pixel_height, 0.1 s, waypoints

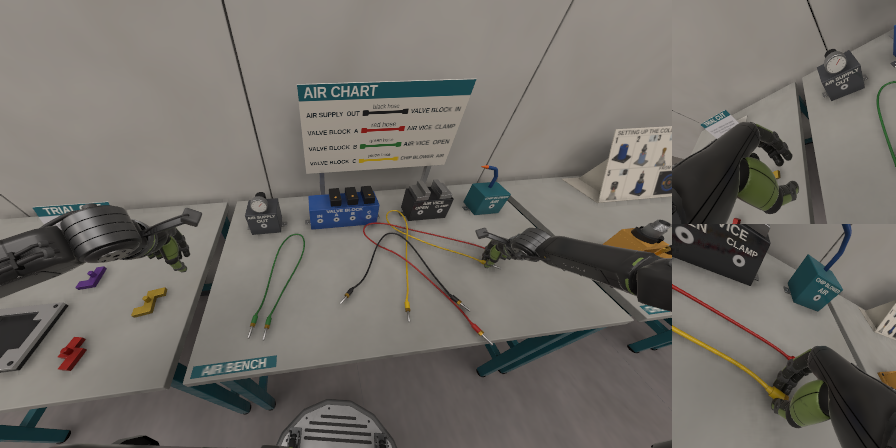R 506 614 442, -2 100 -3, 47 4 88, 8, tips 15 35 125, 24 58 125, 7 58 126, -10 43 56, -22 42 51. L -356 424 310, 0 100 -1, 46 -1 -89, 27, tips 15 -26 124, 23 -68 125, 6 -68 125, -10 -40 66, -21 -39 60. Base. Camera 629, 0 70 71, 100 0 0

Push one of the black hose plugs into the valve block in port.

R486261014499500499492t504526490i498489496m498486493r500500500l501499500 L181259205500501500499t500500500i500500500m500500500r500500500l500500500 B500500500
